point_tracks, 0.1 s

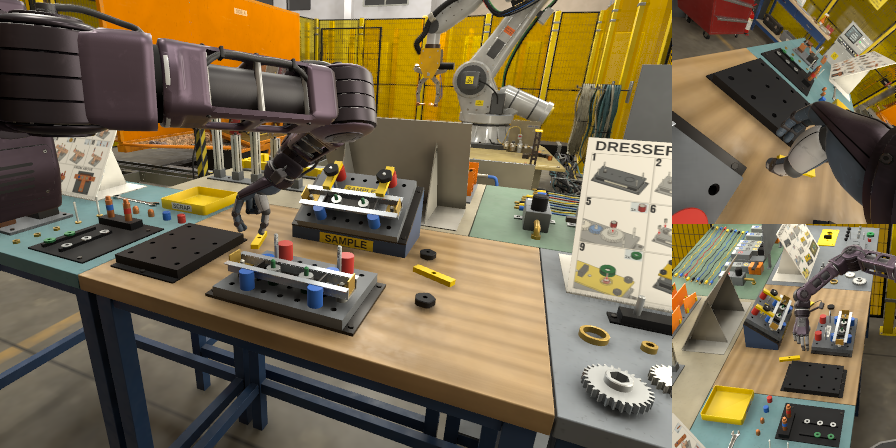R -177 8 854, -8 96 28, -94 -16 30, 32, tips 13 17 105, 20 62 105, 5 61 105, -8 34 55, -18 33 50. Base. Camera 366, 2 -94 -34
0: (251.8, 169.9, 0.820)
1: (261.7, 228.8, 0.846)
2: (239.9, 224.7, 0.861)
3: (0.013, 0.017, 0.105)
4: (0.020, 0.062, 0.105)
5: (0.005, 0.061, 0.105)
6: (-0.008, 0.034, 0.055)
7: (-0.018, 0.033, 0.050)
base: (0.000, 0.000, 0.000)

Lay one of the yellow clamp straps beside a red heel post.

0: (257.1, 170.0, 0.879)
1: (266.5, 225.6, 0.898)
2: (245.1, 222.7, 0.911)
3: (0.013, 0.016, 0.105)
7: (-0.017, 0.033, 0.049)
